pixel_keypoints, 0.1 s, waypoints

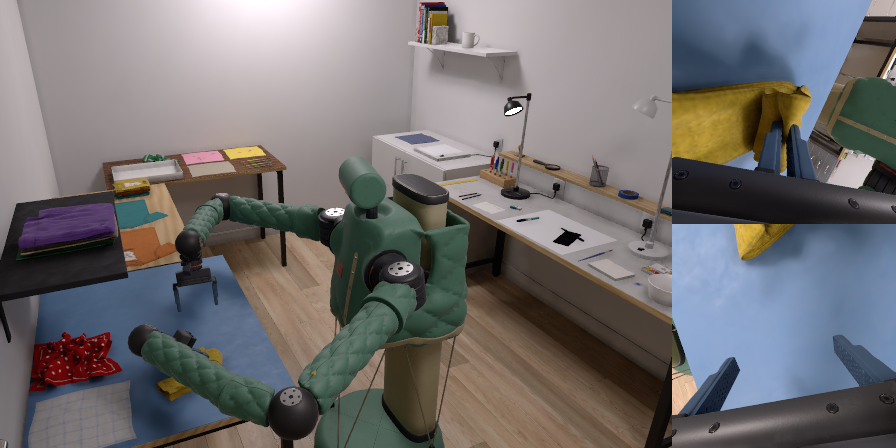R -463 270 1794, 11 99 11, -94 14 -30, 110. L -401 404 1612, 60 41 69, 51 -86 7, 8. Base. Camera 1065, 0 -92 -40

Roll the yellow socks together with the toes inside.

R357566500381613500342624500 L331696494366700496363709497 B500501500
